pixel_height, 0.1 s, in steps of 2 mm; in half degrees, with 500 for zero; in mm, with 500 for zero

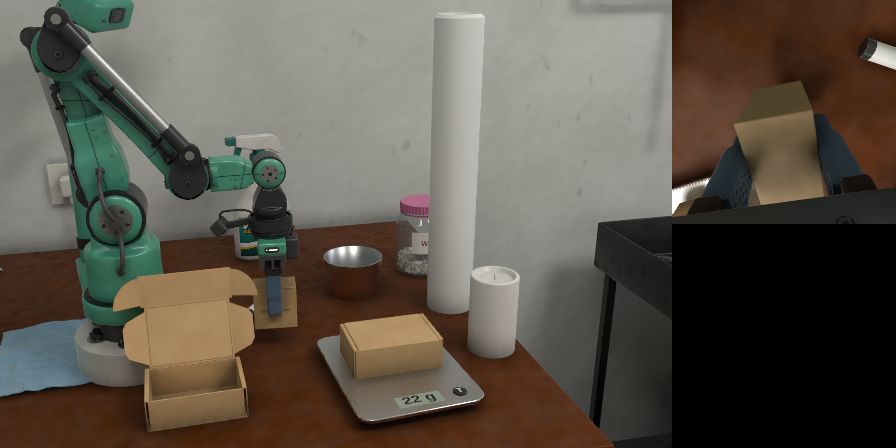R -91 417 891, 0 100 0, -10 0 99, 36. Camera 1293, -1 33 94, 100 2 0

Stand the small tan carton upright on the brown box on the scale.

R287275457500500500498
